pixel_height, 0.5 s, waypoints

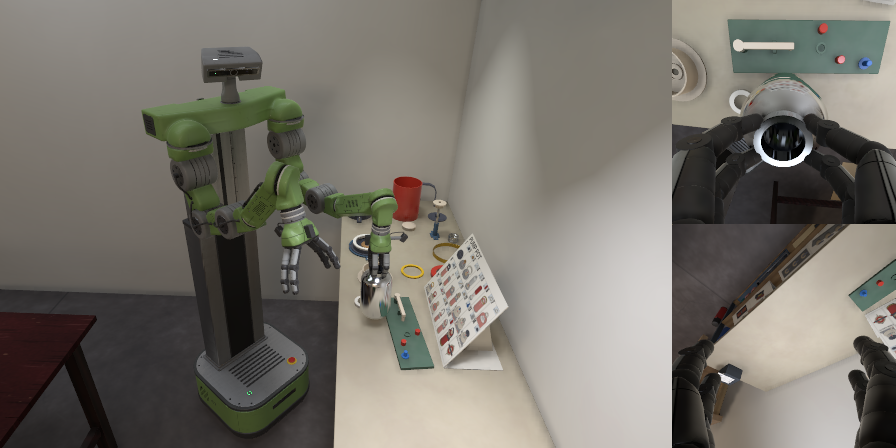R -46 653 885, 29 91 -29, 67 2 74, 126, tips 18 -74 147, 18 74 147, -18 74 147, -18 -74 147. L 159 850 1195, 0 100 0, 7 0 -100, 36, tips 19 25 146, 18 -27 146, -18 -27 146, -18 26 146. Base. Camera 1086, 1 49 87, 100 -2 0

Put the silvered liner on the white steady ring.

R311275433500500500500 L393246277501500500485t499473488i501539482m501540481r501462483 B500500500
